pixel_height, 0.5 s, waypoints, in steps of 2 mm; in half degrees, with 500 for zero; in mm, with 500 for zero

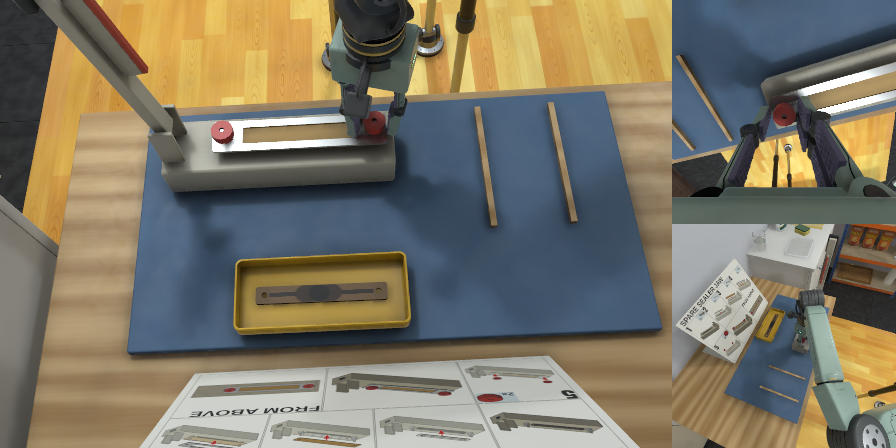R 9 674 447, 0 100 0, -97 0 26, 34. Camera 1580, -5 91 41, 100 6 0

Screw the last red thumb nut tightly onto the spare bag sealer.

R374117453500364500500
